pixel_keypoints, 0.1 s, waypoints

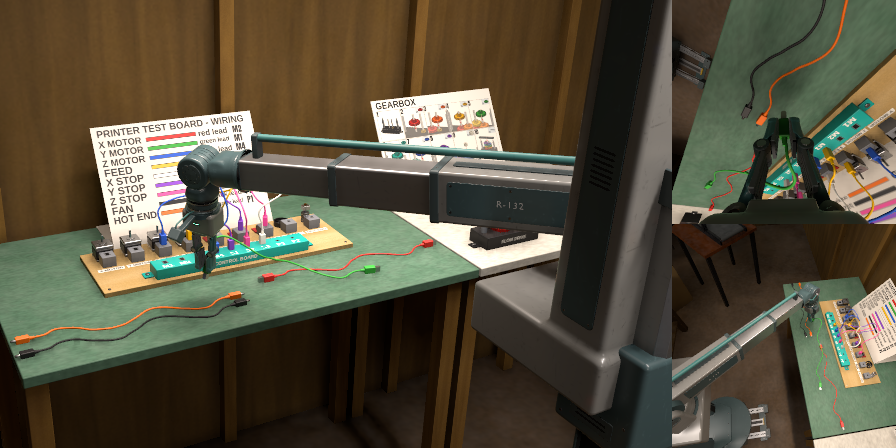R -274 81 1784, -4 84 53, -91 -25 33, 13. Base. Camera 1691, 4 -92 -40

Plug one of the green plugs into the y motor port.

R330490488340549505331547499 B500500500
